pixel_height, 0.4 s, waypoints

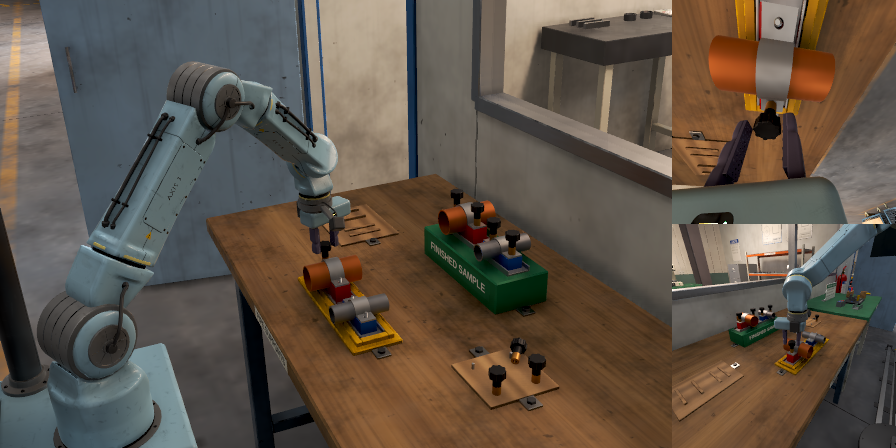R -74 674 1395, 0 100 0, -75 0 -66, 37. Base. Camera 774, -2 41 91, 100 6 0

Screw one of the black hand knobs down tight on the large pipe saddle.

R324246099500398500500
